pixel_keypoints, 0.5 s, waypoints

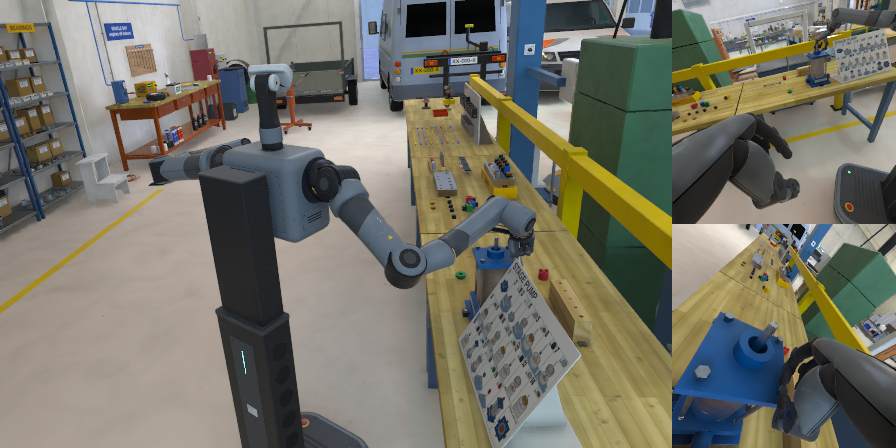R 545 112 1494, 11 90 43, 48 -43 77, 4, tips 17 31 108, 25 59 109, 6 44 75, -13 40 67. L -276 -91 1978, 7 100 -5, -100 7 1, 15, tips 17 -24 124, 25 -69 125, 6 -44 75, -13 -40 67. Base. Camera 933, -7 -92 -38

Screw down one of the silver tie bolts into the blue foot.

R679501500677556502679552496t503520488i498481487m500500497r500500497 L429420500424465500436464500t500500500i500500500m500500500r500500500 B500500500
